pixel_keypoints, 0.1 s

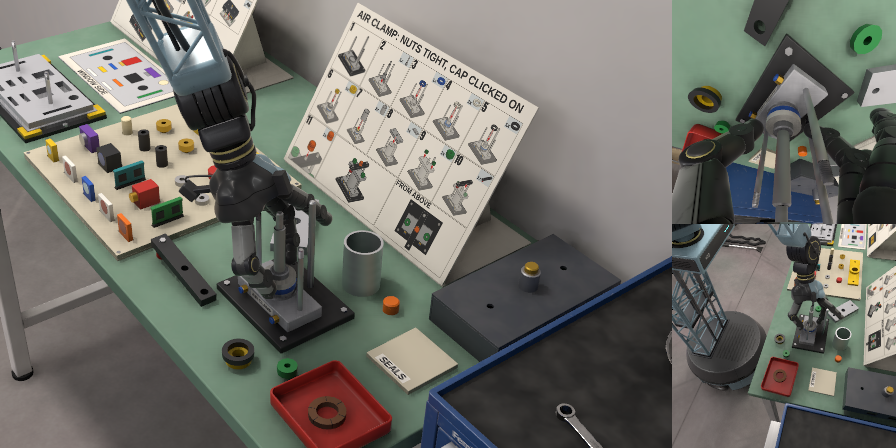R -84 61 1440, 28 83 47, 36 -55 76, 54, tips 0 -40 175, 30 113 165, 0 37 178, -30 116 164. Base. Camera 981, 4 -80 -60

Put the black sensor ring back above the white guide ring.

R412417478430550478449502483t500499500i500510493m500500500r500507494 B500500500
